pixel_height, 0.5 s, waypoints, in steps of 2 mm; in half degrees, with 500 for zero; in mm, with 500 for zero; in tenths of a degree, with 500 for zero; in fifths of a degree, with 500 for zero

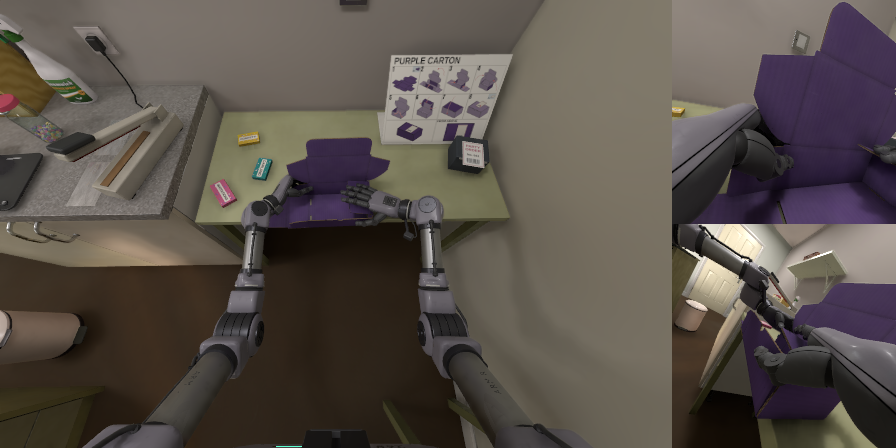R 92 700 351, -50 85 15, -78 -52 35, 75, tips 65 58 104, 30 143 97, 5 153 102, -20 146 96, -44 122 85. L -93 673 444, 82 51 27, 10 34 -94, 0, tips 15 -43 124, 21 -57 125, 5 -53 125, -11 -49 121, -29 -52 109. Base. Head 0 66. Camera 1511, 0 91 41, 100 0 0

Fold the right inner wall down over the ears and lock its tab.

R361212405500500500498t502501500i500500501m500500499r500499501l500500500 L309186419500500500500t504469483i498522489m500514492r500504498l500500500 B500500500
